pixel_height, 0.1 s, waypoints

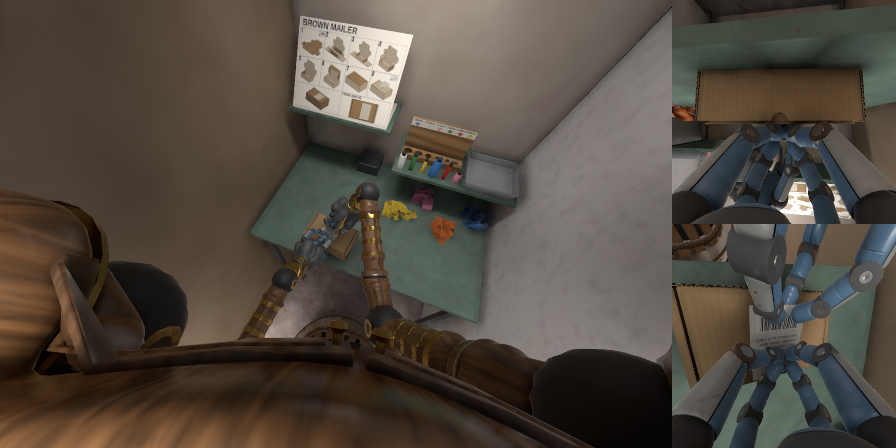R -12 865 498, -43 90 9, -27 -23 94, 10, tips 0 -14 178, 16 0 179, 0 16 179, -14 -1 178. L -50 862 425, 42 47 78, -78 62 4, 11, tips 0 10 177, 10 -2 178, 0 -20 178, -20 0 177. Base. Head 10 60. Camera 958, 0 87 50, 100 0 0

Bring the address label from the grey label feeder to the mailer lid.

R332224085501501499513t500487506i500500500m500500500r488499506 L323237097500500500503t500497498i496502498m500494500r493500500 B499501500 E496497
